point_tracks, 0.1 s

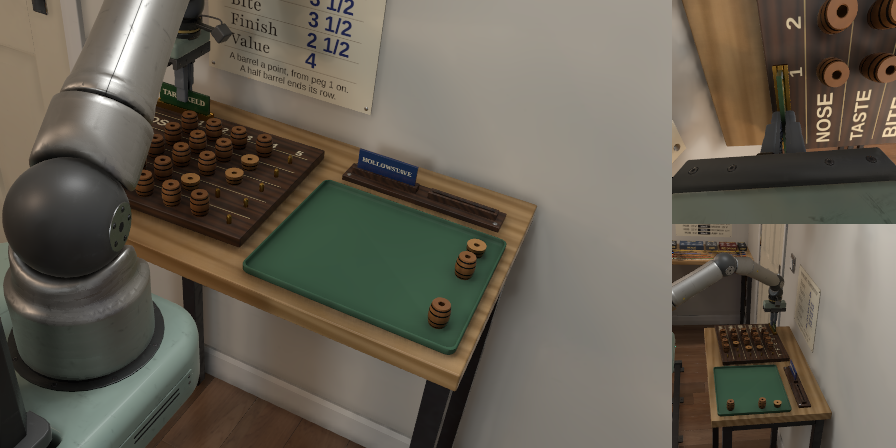R -289 -249 1317, -11 80 59, -40 51 -76, 4. Base. Camera 1526, 9 -80 -59
0: (182.1, 32.0, 1.246)
1: (187.1, 90.3, 1.326)
2: (180.0, 94.9, 1.308)
base: (0.000, 0.000, 0.000)

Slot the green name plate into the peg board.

0: (181.0, 32.7, 1.248)
1: (186.3, 91.4, 1.326)
2: (180.3, 95.2, 1.311)
